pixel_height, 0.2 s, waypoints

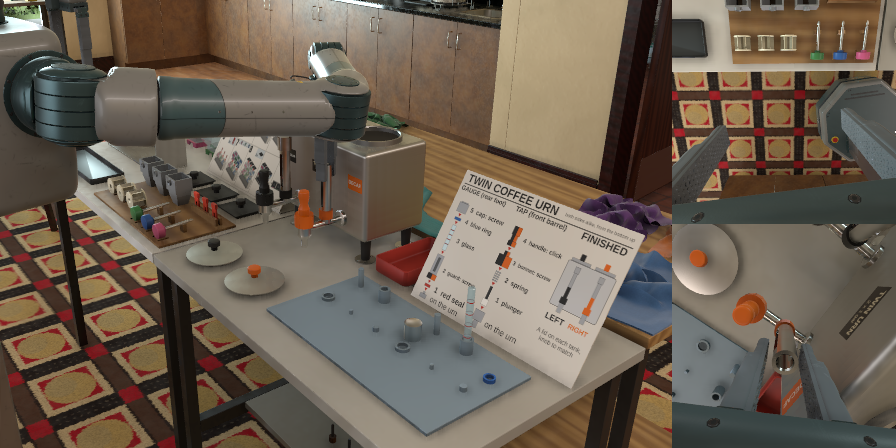R -20 566 1558, -1 100 0, 43 0 90, 35. L -650 359 1811, 0 100 0, 71 0 -71, 128. Base. Camera 790, 0 41 91, 100 -1 0

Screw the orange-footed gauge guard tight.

R325172225501378499500 L073057431500500500500 B500501500
